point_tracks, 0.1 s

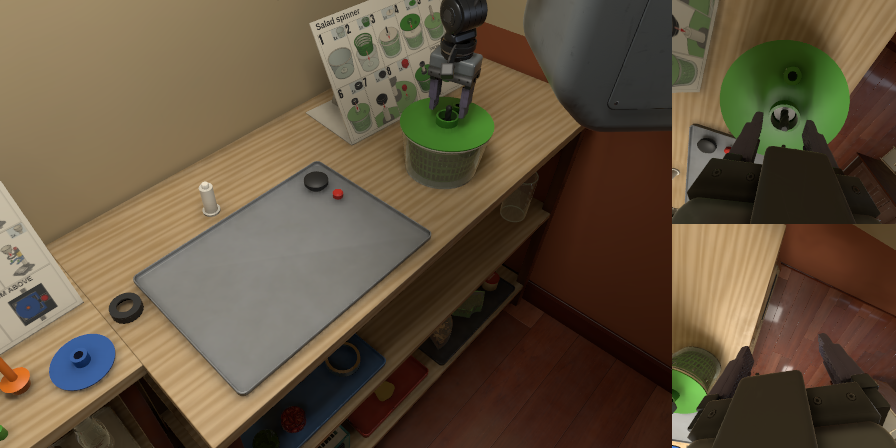R 631 -345 1142, 2 70 72, 98 14 -17, 94. L 243 -254 1143, 2 69 72, 85 37 -38, 57. Base. Camera 1693, -2 -70 -72
0: (650.9, 7.6, 1.056)
1: (600.1, 60.3, 1.151)
2: (656.6, 65.3, 1.132)
10: (455.7, 53.8, 1.057)
11: (464.7, 110.5, 1.128)
12: (431.3, 100.2, 1.158)
base: (0.000, 0.000, 0.000)

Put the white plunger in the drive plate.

0: (650.8, 7.5, 1.056)
1: (600.0, 60.2, 1.151)
2: (656.5, 65.2, 1.132)
10: (449.4, 34.7, 1.024)
11: (457.1, 93.8, 1.097)
12: (426.9, 85.0, 1.123)
